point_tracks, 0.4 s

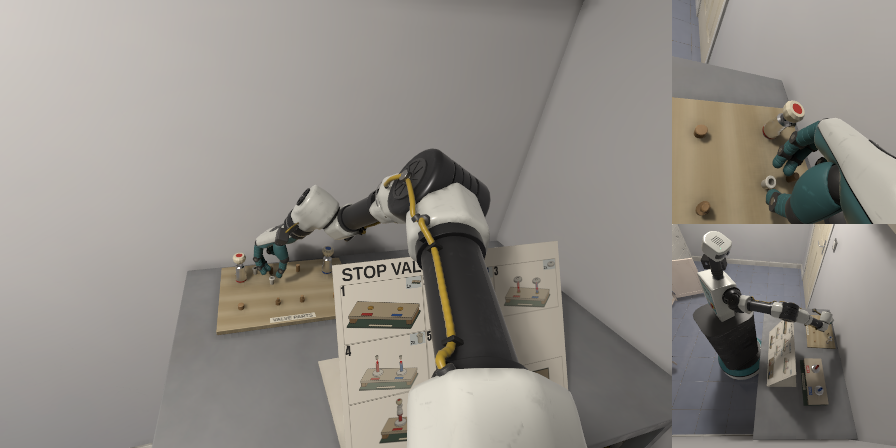R -155 113 789, -7 87 48, -91 -26 33, 23, tips 15 28 124, 24 66 125, 6 66 126, -10 40 66, -21 39 60. Base. Head -55 26. Camera 1405, 7 -87 -48
0: (270.0, 226.7, 0.731)
1: (278.8, 272.1, 0.782)
2: (264.1, 266.8, 0.796)
3: (0.015, 0.028, 0.124)
4: (0.024, 0.066, 0.125)
5: (0.006, 0.066, 0.126)
6: (-0.010, 0.040, 0.066)
7: (-0.021, 0.039, 0.060)
base: (0.000, 0.000, 0.000)
head: (-0.957, 0.452)

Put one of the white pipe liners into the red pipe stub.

0: (269.7, 232.6, 0.738)
1: (278.5, 277.1, 0.789)
2: (264.0, 271.8, 0.803)
3: (0.015, 0.028, 0.125)
5: (0.006, 0.065, 0.126)
6: (-0.010, 0.040, 0.067)
